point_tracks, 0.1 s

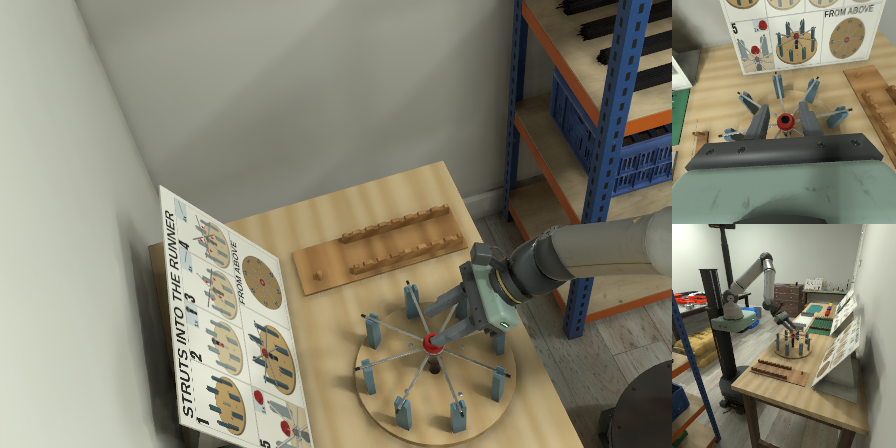R 151 151 1340, -73 50 46, -14 -78 61, 42. Base. Camera 1313, -11 -61 -79
0: (501.2, 286.5, 1.284)
1: (440.2, 341.3, 1.321)
2: (431.5, 306.6, 1.358)
base: (0.000, 0.000, 0.000)

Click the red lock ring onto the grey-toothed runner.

0: (511.8, 271.0, 1.255)
1: (449.1, 327.5, 1.292)
2: (440.0, 292.5, 1.330)
